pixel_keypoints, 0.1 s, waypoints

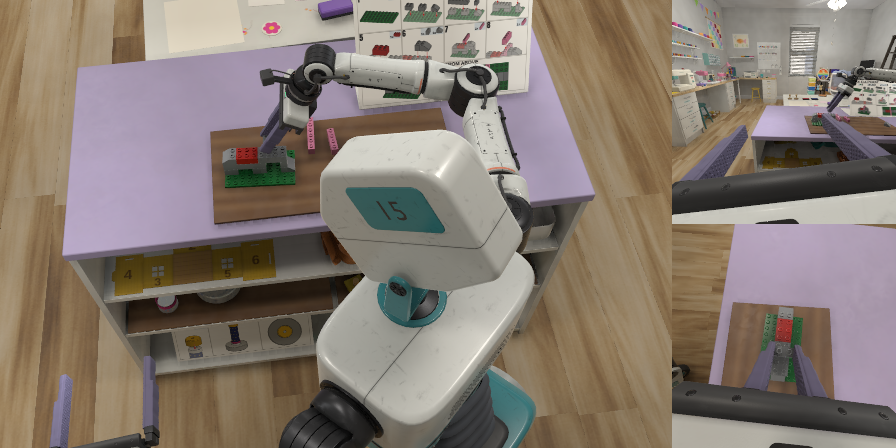R -151 -183 1617, -46 48 74, -3 -85 53, 31. L -363 240 1174, -14 -78 61, 97 -23 -6, 128. Base. Camera 2182, -1 -53 -85

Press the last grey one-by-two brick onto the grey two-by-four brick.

R454326501431382506432371496 L269833499 B500500500
